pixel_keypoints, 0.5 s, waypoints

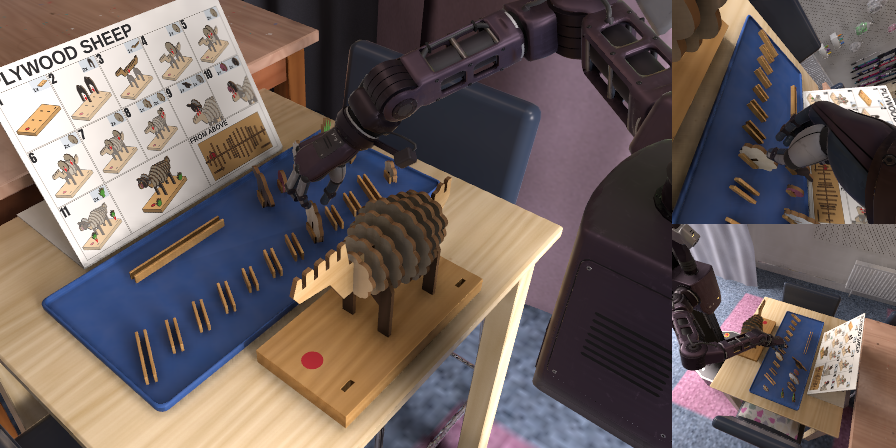R -28 -39 1002, -10 58 81, -93 24 -28, 14, tips 18 30 105, 18 55 106, 4 57 105, -8 34 55, -18 33 50. Base. Camera 712, 0 -76 -65

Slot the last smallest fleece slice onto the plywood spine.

R487398515493473514468482513t495495499i502499500m501498500r500500500l500500500 B500500500
